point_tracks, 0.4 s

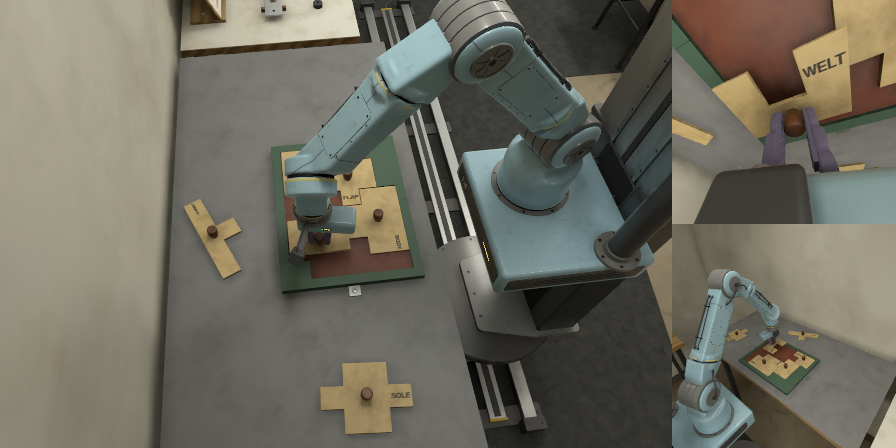R -42 26 999, -1 52 85, 100 6 -3, 19. Base. Camera 921, 0 -52 -85
0: (311.3, 201.9, 0.897)
1: (303.1, 235.9, 1.000)
2: (323.4, 237.0, 0.999)
base: (0.000, 0.000, 0.000)

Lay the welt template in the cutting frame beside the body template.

0: (311.6, 204.6, 0.904)
1: (305.8, 238.2, 1.006)
2: (321.3, 239.2, 1.005)
